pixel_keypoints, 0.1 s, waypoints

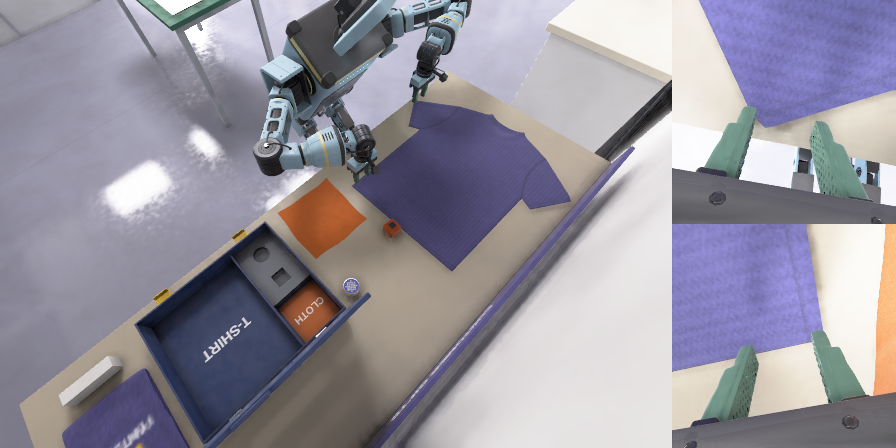R 100 -187 1205, 6 45 89, -74 62 -27, 46. L 368 -565 1374, 6 44 89, -73 63 -26, 46. Base. Camera 1850, -6 -45 -89

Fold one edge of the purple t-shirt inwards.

R525402513530423511518438511 L585279511575319510585308510 B500501500
